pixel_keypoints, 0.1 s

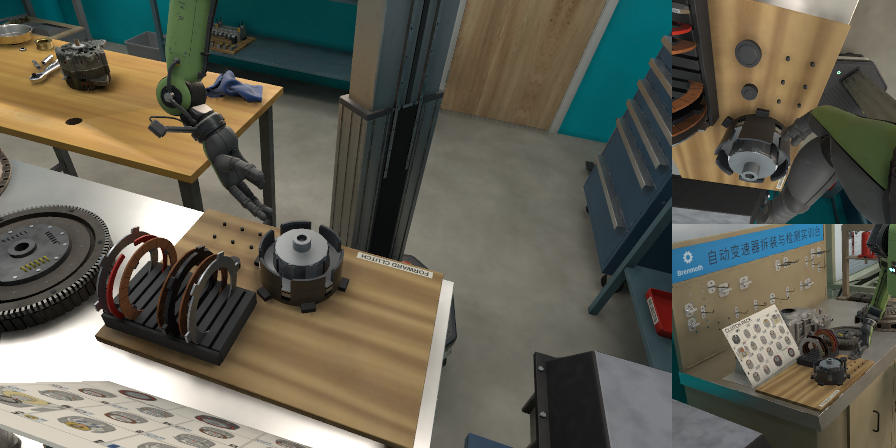R -134 -53 759, 77 54 -34, -4 57 82, 93, tips 15 -6 124, 24 101 125, 7 102 125, -10 40 66. Base. Camera 617, 7 -75 -66

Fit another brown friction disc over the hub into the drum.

R378405491409442491423481475t500513501i500487500m500488500r500500500 B500500500
